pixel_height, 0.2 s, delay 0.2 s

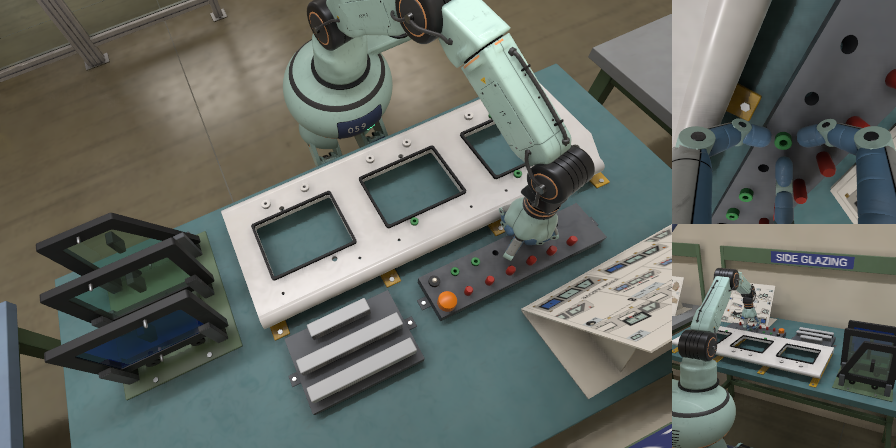R 298 837 378, -1 100 -1, 40 -1 -92, 29, tips 0 -22 133, 20 11 133, -20 12 133. Base. Camera 866, -10 88 47, 99 11 0

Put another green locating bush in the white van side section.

R514243020501500499500t500500500i500500500m500500500 B500500500
